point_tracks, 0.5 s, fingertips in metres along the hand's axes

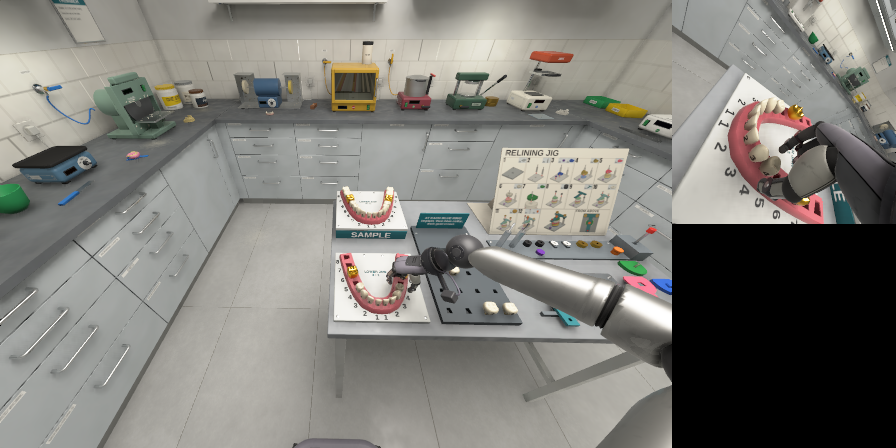R 173 164 605, 0 74 67, -89 -31 33, 27, tips 13 12 105, 13 65 106, 5 37 56, -8 34 51. Base. Camera 567, 0 -74 -67
0: (408.9, 255.3, 0.524)
1: (407.7, 287.4, 0.597)
2: (390.4, 280.5, 0.613)
3 thumb: (0.013, 0.012, 0.105)
4 index: (0.013, 0.065, 0.106)
5 middle: (0.005, 0.037, 0.056)
6 ring: (-0.008, 0.034, 0.051)
base: (0.000, 0.000, 0.000)

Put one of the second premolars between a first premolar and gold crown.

0: (426.0, 241.2, 0.522)
1: (421.2, 279.0, 0.586)
2: (407.4, 265.2, 0.619)
3 thumb: (0.013, 0.009, 0.105)
4 index: (0.013, 0.070, 0.105)
5 middle: (0.005, 0.036, 0.062)
6 ring: (-0.008, 0.034, 0.055)
